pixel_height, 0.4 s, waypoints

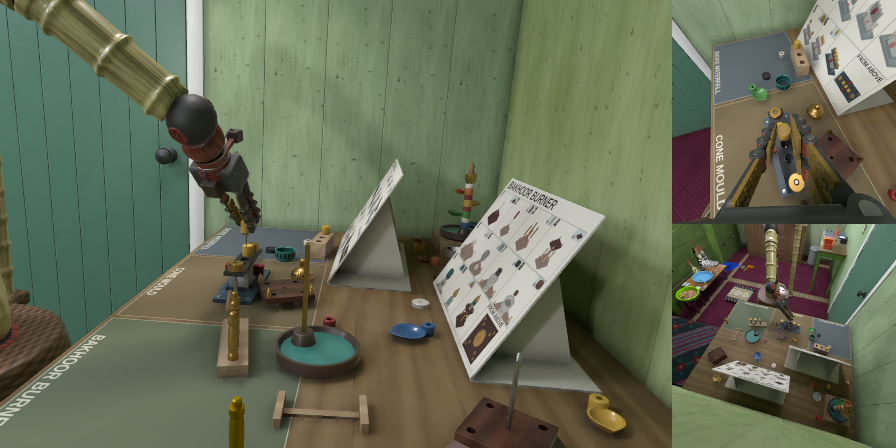R -181 219 963, 20 73 65, 95 1 -31, 22. Base. Camera 374, 1 22 97, 100 -6 0

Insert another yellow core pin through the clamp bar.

R243226138499500500490 B500500500
